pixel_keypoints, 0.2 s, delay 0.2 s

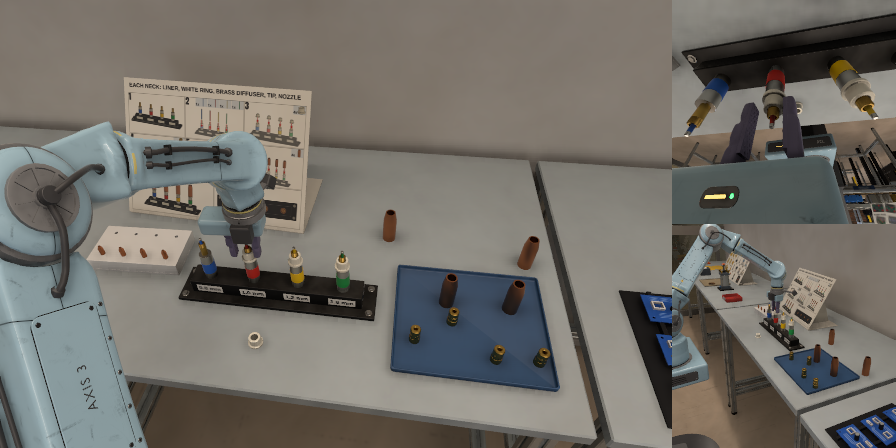R -146 46 811, 3 72 69, 100 3 -8, 30. Base. Camera 717, -3 -71 -70

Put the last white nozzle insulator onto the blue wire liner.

R404438461400519464432519466
